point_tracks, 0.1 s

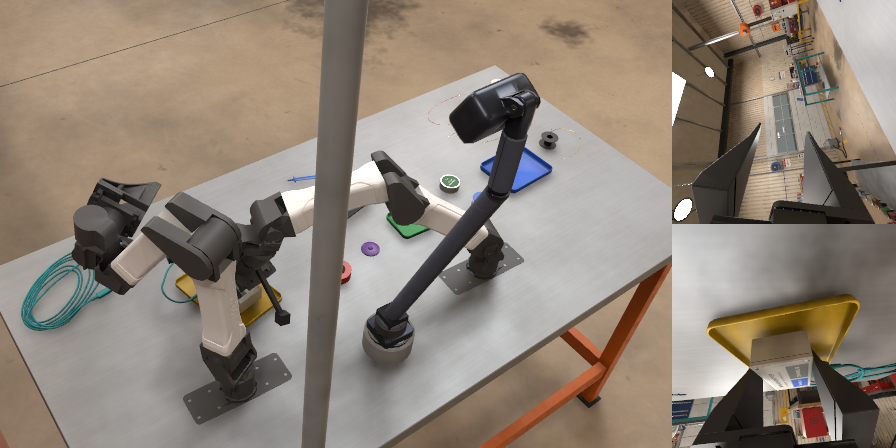R -190 140 1528, -43 34 84, -67 50 -55, 60. L -360 -55 1462, 23 -72 66, -47 51 72, 57. Camera 1227, 6 -70 -71
0: (262.4, 275.1, 1.428)
1: (256.1, 280.9, 1.550)
2: (227.2, 302.5, 1.507)
10: (125.3, 239.7, 1.384)
11: (144.8, 204.9, 1.490)
12: (156.5, 183.8, 1.435)

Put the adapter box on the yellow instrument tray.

0: (263.2, 276.2, 1.431)
1: (254.9, 283.2, 1.550)
2: (229.7, 302.0, 1.512)
10: (125.4, 239.8, 1.384)
11: (144.9, 205.0, 1.490)
12: (156.6, 183.9, 1.435)
